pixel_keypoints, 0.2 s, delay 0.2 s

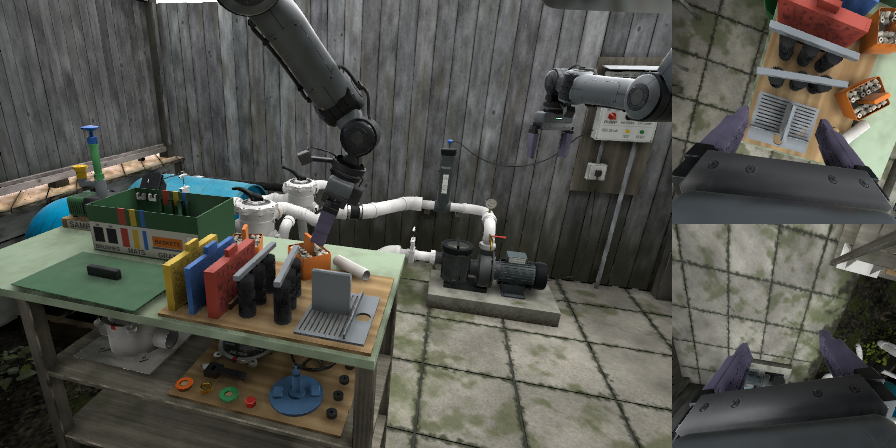R 643 -214 1245, -2 94 35, -99 2 -12, 94. L -27 11 857, -36 86 37, 14 -34 93, 94. Base. Camera 1373, 2 -94 -35

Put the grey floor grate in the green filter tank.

R716334501725394500691394501 L507429501491492501482520501 B466499440
